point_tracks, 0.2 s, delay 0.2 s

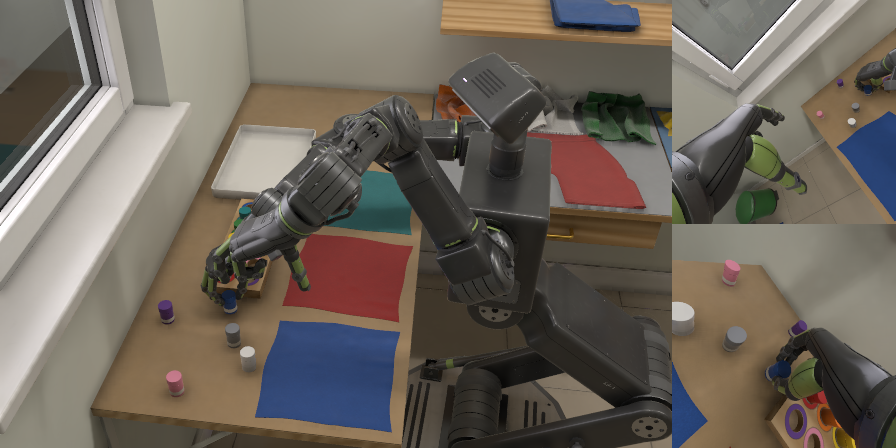R -222 150 1577, 0 78 62, -96 18 -22, 22, tips 15 29 124, 23 66 125, 6 67 125, -9 41 57, -21 41 52. L -104 79 1110, 1 78 62, 97 13 -19, 96, tips 15 12 123, 23 -106 124, 6 -106 125, -10 -40 66, -22 -39 60. Base. Camera 1141, -1 -78 -62
0: (223.3, 251.1, 1.502)
1: (238.5, 293.0, 1.581)
2: (218.6, 297.0, 1.572)
3: (0.015, 0.029, 0.124)
4: (0.023, 0.066, 0.125)
5: (0.006, 0.067, 0.125)
6: (-0.009, 0.041, 0.057)
7: (-0.021, 0.041, 0.052)
10: (257.8, 212.2, 1.036)
11: (302.1, 282.9, 1.099)
12: (226.5, 271.3, 1.121)
13: (0.015, 0.012, 0.123)
14: (0.023, -0.106, 0.124)
15: (0.006, -0.106, 0.125)
16: (-0.010, -0.040, 0.066)
17: (-0.022, -0.039, 0.060)
base: (0.000, 0.000, 0.000)

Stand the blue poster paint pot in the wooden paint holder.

0: (221.2, 232.5, 1.474)
1: (233.2, 276.7, 1.552)
2: (220.2, 279.3, 1.546)
3: (0.015, 0.041, 0.121)
4: (0.023, 0.061, 0.123)
5: (0.006, 0.062, 0.123)
6: (-0.010, 0.042, 0.056)
10: (257.9, 212.2, 1.036)
11: (302.2, 283.0, 1.099)
12: (226.6, 271.3, 1.121)
17: (-0.021, -0.039, 0.060)
